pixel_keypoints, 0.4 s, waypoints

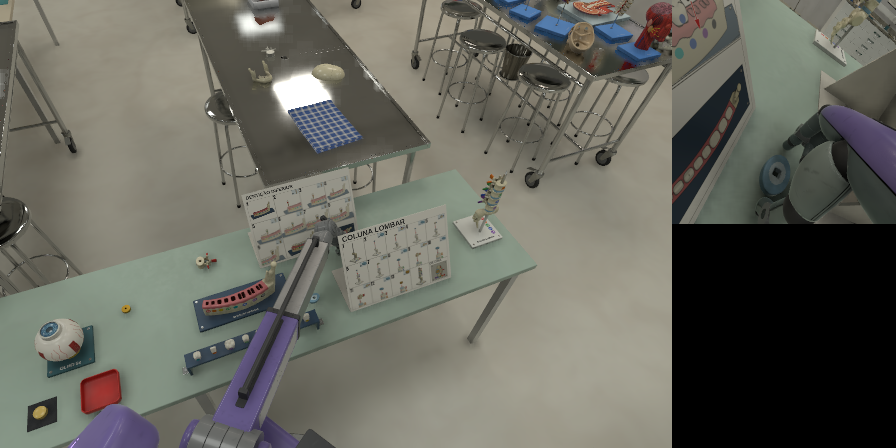R 53 108 1710, -8 58 81, 97 -15 21, 37, tips 15 9 122, 15 86 123, 6 36 87, -9 31 78, -18 32 70. Base. Camera 1390, 3 -65 -76

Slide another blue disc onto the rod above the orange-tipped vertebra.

R515514500506541501518538499t500505500i500494500m500500499r500500500l501500500
